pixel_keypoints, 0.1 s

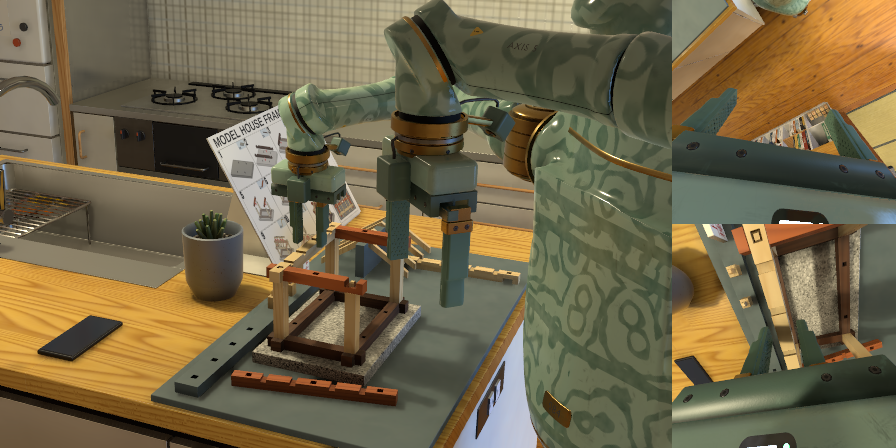R -43 21 1538, 1 92 40, 91 16 -38, 32. L 84 43 908, -1 94 34, 35 33 -88, 110. Base. Camera 732, 1 -94 -34

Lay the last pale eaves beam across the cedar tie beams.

R485396510475494512501503508 L591385500 B500500500
